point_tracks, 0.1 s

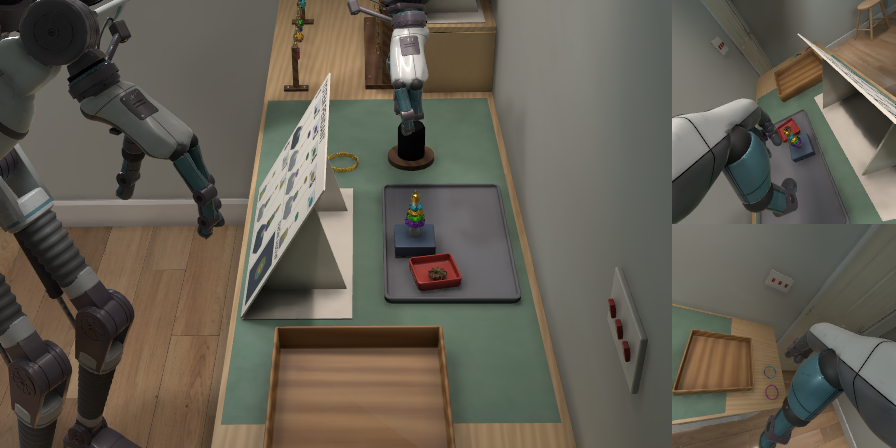R -218 -27 1349, 2 83 56, 85 28 -44, 119, tips 21 -14 152, 30 130 154, 6 130 155. L 127 -194 1956, 2 82 57, -12 -56 82, 38, tips 22 -18 143, 23 -98 145, 9 -54 93. Base. Camera 1150, -2 -83 -56
0: (155.4, 119.7, 1.281)
1: (125.1, 187.5, 1.379)
2: (209.3, 216.7, 1.318)
3: (0.021, -0.014, 0.152)
4: (0.030, 0.130, 0.154)
5: (0.006, 0.130, 0.155)
10: (403.6, 60.9, 1.888)
11: (400.0, 111.9, 1.980)
12: (405.4, 126.8, 1.932)
13: (0.022, -0.018, 0.143)
14: (0.023, -0.098, 0.145)
15: (0.009, -0.054, 0.093)
base: (0.000, 0.000, 0.000)

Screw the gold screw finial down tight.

0: (156.1, 119.7, 1.281)
1: (125.7, 187.5, 1.379)
2: (209.9, 216.7, 1.318)
10: (403.5, 60.2, 1.890)
11: (399.5, 111.6, 1.981)
12: (406.2, 126.0, 1.934)
13: (0.021, -0.019, 0.142)
15: (0.009, -0.055, 0.092)
